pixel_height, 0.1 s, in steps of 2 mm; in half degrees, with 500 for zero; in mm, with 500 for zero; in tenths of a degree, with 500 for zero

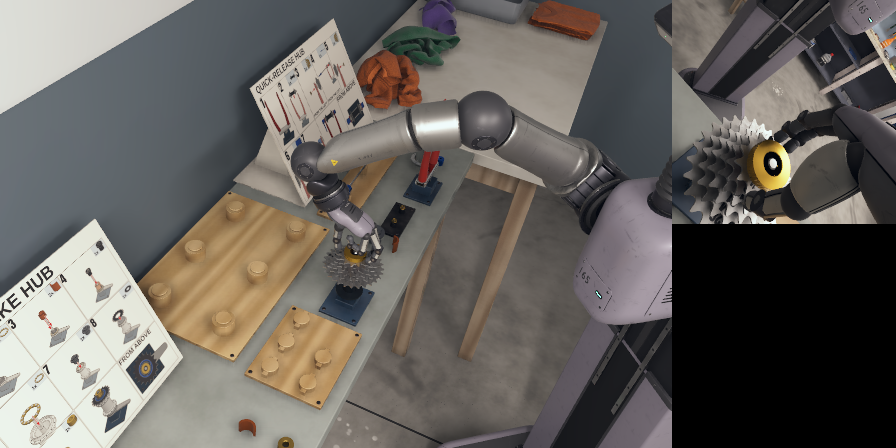R 121 851 907, 0 100 0, 93 0 -37, 50, tips 13 8 105, 20 70 106, 5 70 105, -8 34 55. Base. Camera 1816, 7 66 75, 99 -10 0

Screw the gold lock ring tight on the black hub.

R354249483500494500501t499500500i500500500m500500500r500500500 B500500500
